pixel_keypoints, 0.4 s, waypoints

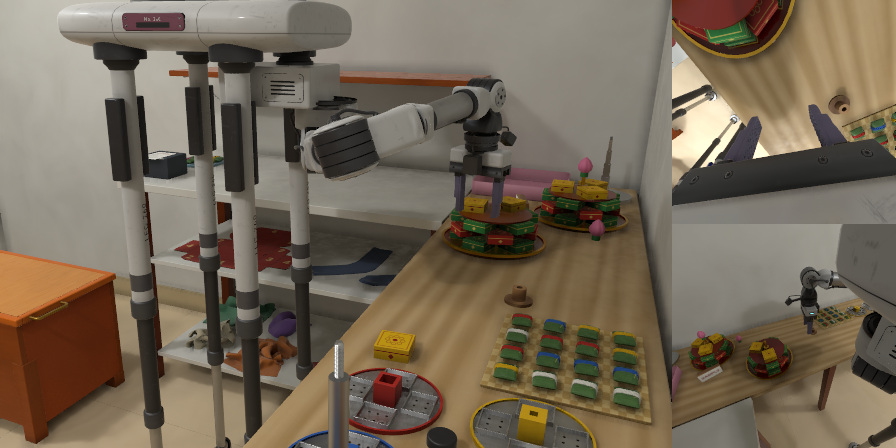R 286 -32 1214, 1 95 30, 78 18 -60, 67. Base. Camera 479, 1 -95 -30

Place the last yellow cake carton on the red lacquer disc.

R616431399591521400635532404 B500500500
